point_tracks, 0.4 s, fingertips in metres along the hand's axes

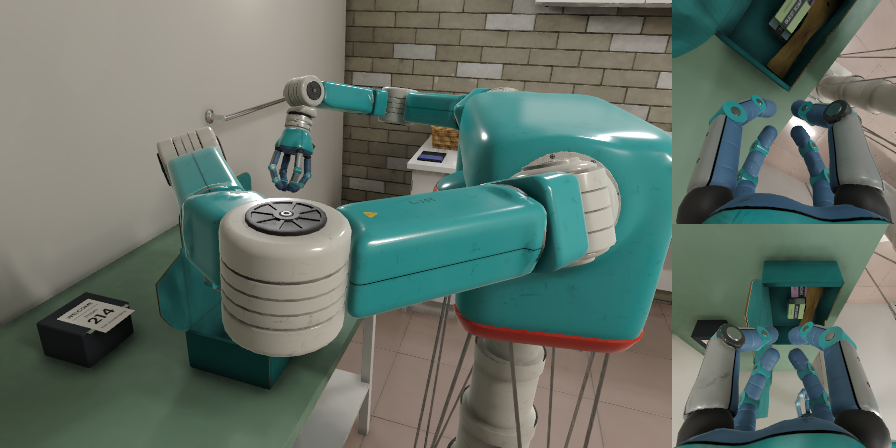R -108 -83 1073, -17 99 -3, 45 5 -89, 19, tips 0 -17 122, 15 0 122, 0 16 122, -15 0 122. L -154 78 732, 9 73 68, 42 -65 64, 24, tips 0 18 123, 19 0 123, 0 -19 123, -19 0 123. Base. Camera 605, 2 -92 -40
0: (295.8, 132.3, 1.076)
1: (283.3, 185.5, 1.090)
2: (289.7, 185.2, 1.055)
3 thumb: (0.000, -0.017, 0.122)
4 index: (0.015, 0.000, 0.122)
5 middle: (0.000, 0.016, 0.122)
6 ring: (-0.015, 0.000, 0.122)
10: (212.5, 216.2, 0.651)
11: (241.4, 264.6, 0.746)
12: (225.5, 285.2, 0.719)
13 thumb: (0.000, 0.018, 0.123)
14 index: (0.019, 0.000, 0.123)
15 middle: (0.000, -0.019, 0.123)
16 ring: (-0.019, 0.000, 0.123)
base: (0.000, 0.000, 0.000)

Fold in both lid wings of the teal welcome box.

0: (285.3, 132.8, 1.081)
1: (272.3, 185.7, 1.097)
2: (279.1, 185.3, 1.057)
3 thumb: (0.000, -0.018, 0.123)
4 index: (0.018, 0.000, 0.123)
5 middle: (0.000, 0.019, 0.123)
6 ring: (-0.019, 0.000, 0.123)
10: (193.4, 217.5, 0.644)
11: (231.6, 264.1, 0.739)
12: (207.0, 280.5, 0.723)
14 index: (0.018, 0.000, 0.123)
16 ring: (-0.018, 0.000, 0.123)
